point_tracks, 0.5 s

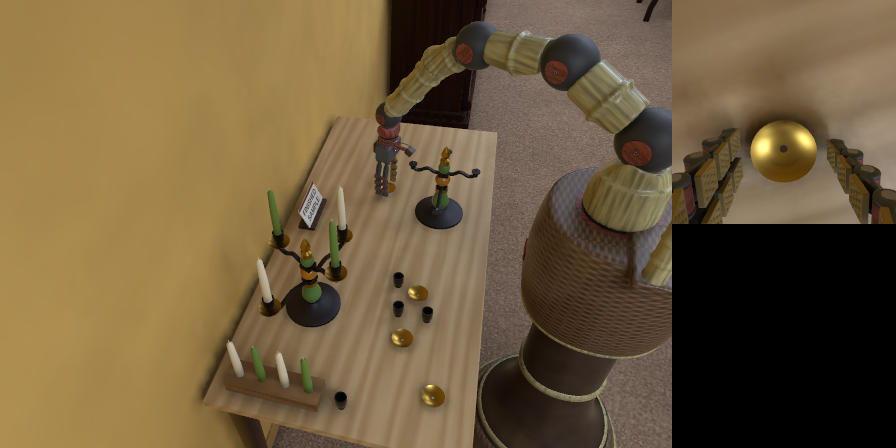R 179 -140 1773, 6 71 70, 51 -62 60, 72. Base. Camera 1177, -5 -71 -70
0: (387.1, 154.6, 1.689)
1: (380.6, 190.3, 1.745)
2: (392.5, 175.0, 1.800)
base: (0.000, 0.000, 0.000)

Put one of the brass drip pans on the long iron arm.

0: (387.3, 156.0, 1.692)
1: (382.3, 189.5, 1.756)
2: (391.1, 178.2, 1.797)
